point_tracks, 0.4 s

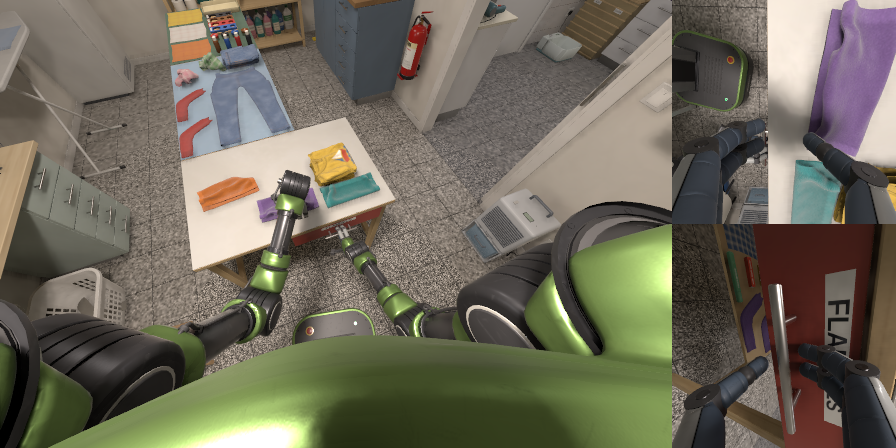R 19 42 1055, -33 -54 78, -16 -78 -60, 32, tips 0 -26 145, 12 24 146, -12 24 146. L -137 -60 862, 0 48 88, -31 -83 46, 41, tips 0 29 145, 12 -28 147, -12 -28 147. Base. Head -9 63. Camera 1683, 0 -45 -89
0: (348.5, 247.7, 0.961)
1: (339.8, 236.0, 1.071)
2: (338.2, 227.6, 1.039)
3: (0.000, -0.026, 0.145)
4: (0.012, 0.024, 0.146)
5: (-0.012, 0.024, 0.146)
10: (294.4, 188.3, 0.757)
11: (297.5, 201.3, 0.876)
12: (301.4, 213.9, 0.848)
13: (0.000, 0.029, 0.145)
14: (0.012, -0.028, 0.147)
15: (-0.012, -0.028, 0.147)
base: (0.000, 0.000, 0.000)
head: (-0.152, 1.100)

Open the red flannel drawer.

0: (348.4, 247.4, 0.962)
1: (339.6, 235.1, 1.069)
2: (338.2, 228.0, 1.042)
3: (0.000, -0.022, 0.145)
4: (0.012, 0.020, 0.146)
5: (-0.012, 0.020, 0.146)
10: (294.3, 188.3, 0.757)
11: (297.5, 201.3, 0.876)
12: (301.3, 213.9, 0.848)
14: (0.012, -0.029, 0.146)
15: (-0.012, -0.028, 0.146)
